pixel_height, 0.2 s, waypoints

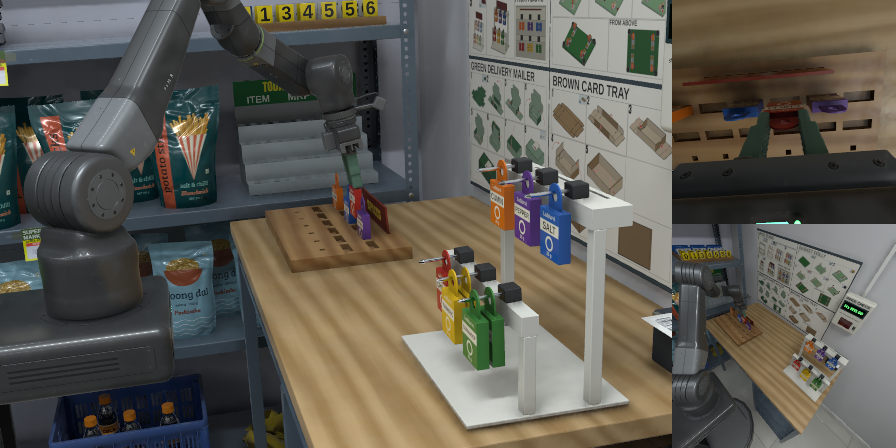R 18 373 1685, 17 99 3, 21 0 -98, 31. Base. Camera 504, -1 27 96, 100 6 0

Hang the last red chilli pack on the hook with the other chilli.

R352159175500500500469
